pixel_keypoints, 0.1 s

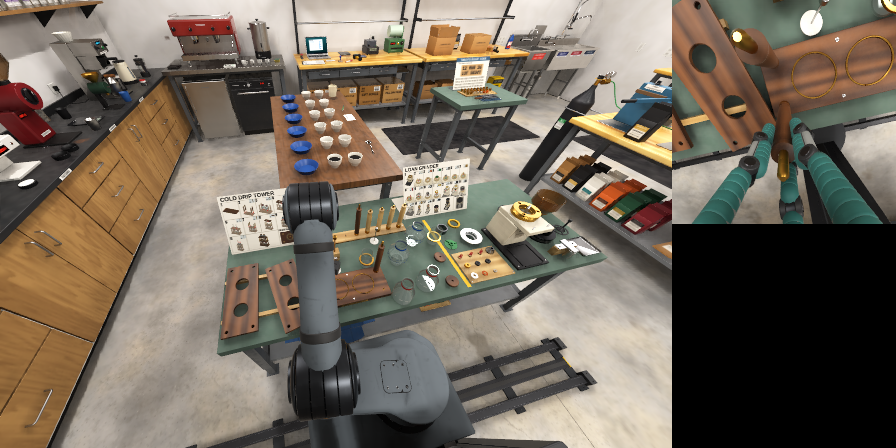R -59 235 845, -1 68 73, 75 -48 46, 25. Base. Camera 956, 0 -68 -73

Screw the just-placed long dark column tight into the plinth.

R483565502480593509488588496
